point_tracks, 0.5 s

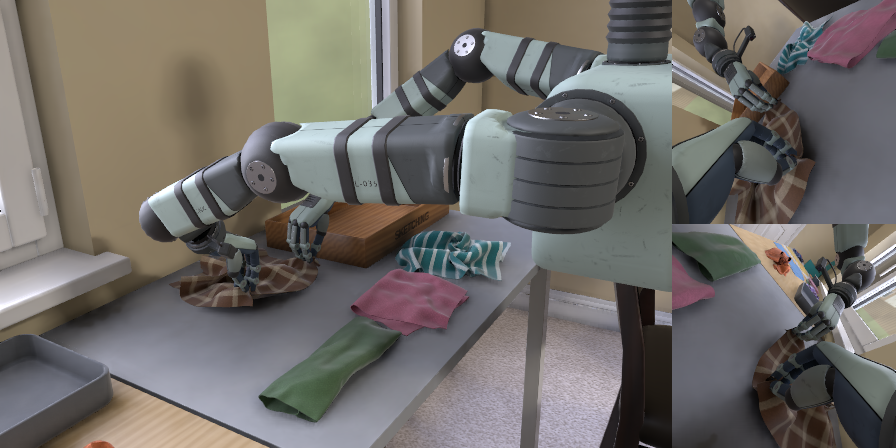R -47 58 1164, -3 96 27, -70 18 -69, 0, tips 13 37 102, 18 47 105, 4 46 105, -10 42 102. L -149 104 1054, 10 91 39, -54 38 -75, 0, tips 12 -38 102, 18 -47 105, 3 -46 104, -10 -42 103. Base. Camera 1223, -4 -94 -33
0: (310.8, 190.9, 1.131)
1: (313.5, 253.3, 1.171)
2: (305.6, 255.6, 1.157)
3: (0.013, 0.037, 0.102)
4: (0.018, 0.047, 0.105)
5: (0.004, 0.046, 0.105)
6: (-0.010, 0.042, 0.102)
10: (233.3, 219.8, 1.007)
11: (241.4, 288.5, 1.046)
12: (249.1, 283.0, 1.061)
13: (0.012, -0.038, 0.102)
14: (0.018, -0.047, 0.105)
15: (0.003, -0.046, 0.104)
16: (-0.010, -0.042, 0.103)
base: (0.000, 0.000, 0.000)

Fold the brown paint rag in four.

0: (310.6, 151.4, 1.106)
1: (314.4, 216.4, 1.147)
2: (306.8, 218.6, 1.132)
3: (0.015, 0.053, 0.095)
4: (0.017, 0.035, 0.100)
5: (0.004, 0.040, 0.102)
10: (234.0, 177.9, 0.972)
11: (241.5, 250.9, 1.010)
12: (249.5, 246.0, 1.025)
13: (0.015, -0.052, 0.095)
14: (0.017, -0.034, 0.100)
15: (0.004, -0.042, 0.102)
16: (-0.010, -0.042, 0.102)
